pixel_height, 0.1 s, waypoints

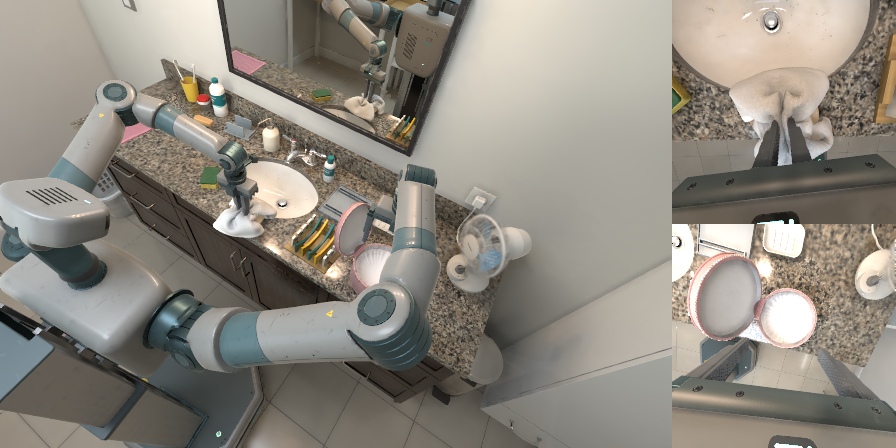R 224 731 483, 0 100 0, 90 0 -44, 128. L -246 928 737, 0 100 1, 90 0 -43, 16. Base. Camera 984, 8 80 60, 99 -10 0

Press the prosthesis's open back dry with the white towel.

R387246253500500500500 L242210053500500500493 B500500500
